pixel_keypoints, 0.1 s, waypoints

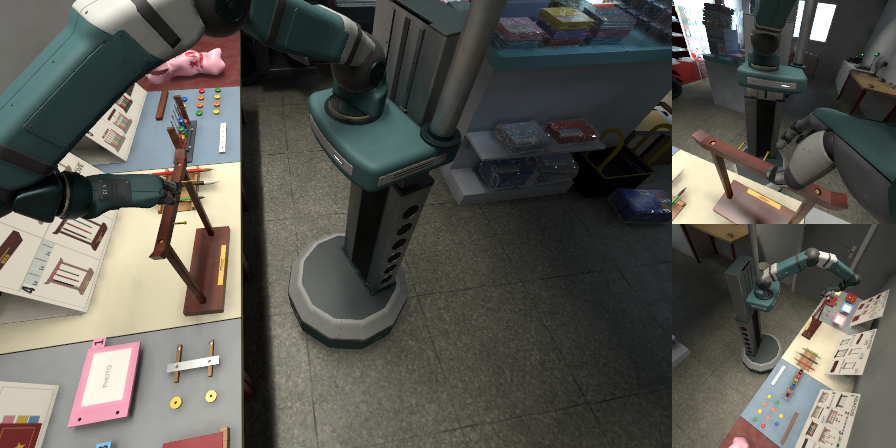R -317 -47 584, -11 9 99, 99 -10 11, 16, tips 15 25 124, 21 69 125, 6 44 66. Base. Camera 1576, 4 -60 -80

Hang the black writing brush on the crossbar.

R292436433314450445333452447t500506499i494497500m500500508 B500500501
